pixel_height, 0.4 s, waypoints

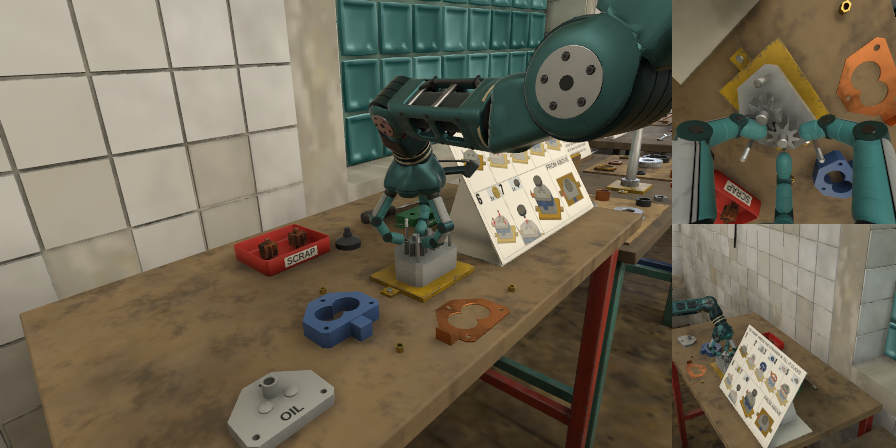R 114 275 644, 0 100 3, -44 3 -90, 39, tips 0 -29 136, 23 14 136, -23 13 137. Base. Camera 346, -3 34 94, 100 8 0

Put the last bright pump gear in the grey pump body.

R414241070500500500493t500505501i498498500m502499500 B500500500
